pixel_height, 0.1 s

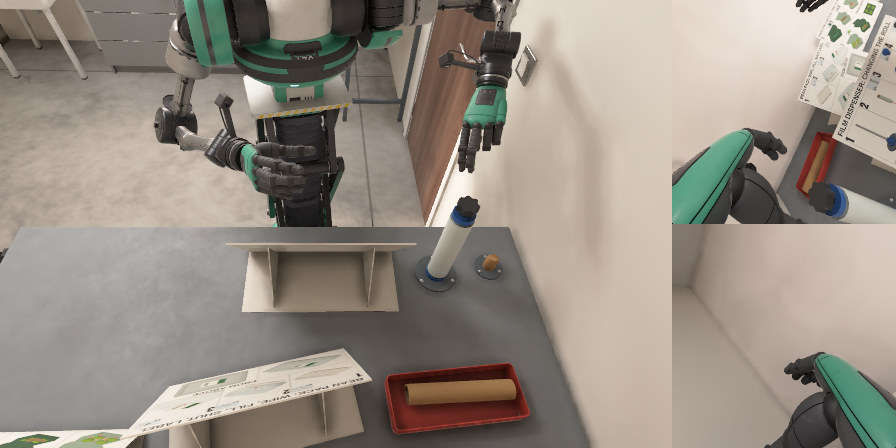R -38 498 513, 99 -11 -11, -14 -39 -91, 96, tips 15 -12 123, 21 106 124, 4 106 125, -13 107 122, -28 104 102. L 308 564 612, 14 94 -31, 47 22 86, 84, tips 15 3 124, 24 -96 125, 6 -96 125, -10 -40 66, -21 -39 60. Base. Camera 987, 3 80 60, 100 -4 0

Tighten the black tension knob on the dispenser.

done
